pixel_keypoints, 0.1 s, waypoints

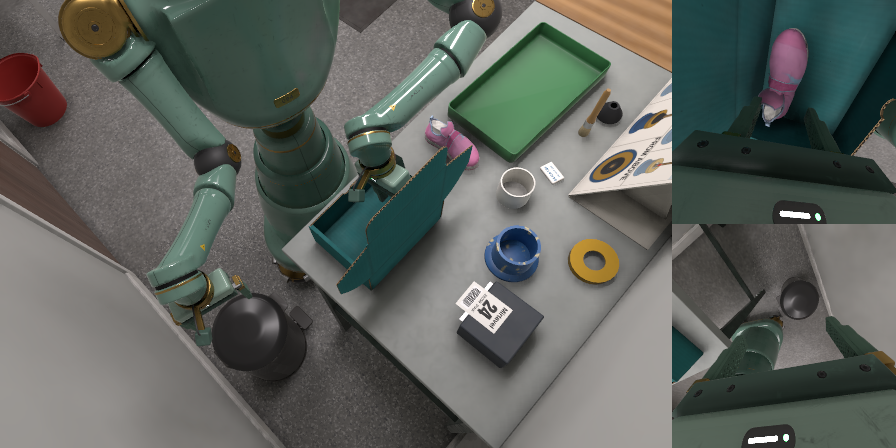R -230 169 986, 13 39 91, -86 51 -10, 110. L 125 -45 1052, 32 55 77, -65 -47 60, 61. Base. Camera 1053, -13 -39 -91

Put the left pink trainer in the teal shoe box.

R362602500 L545391477543437480575455484 B500500500
